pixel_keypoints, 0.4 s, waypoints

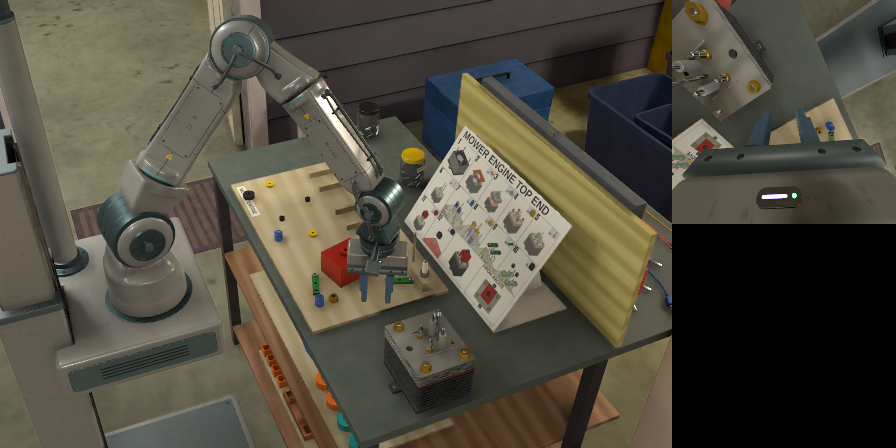R 77 137 1528, 0 78 62, -100 -5 6, 34. Base. Camera 1926, 0 -78 -62

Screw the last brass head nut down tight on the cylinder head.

R523516533532577541511594522 B500500500
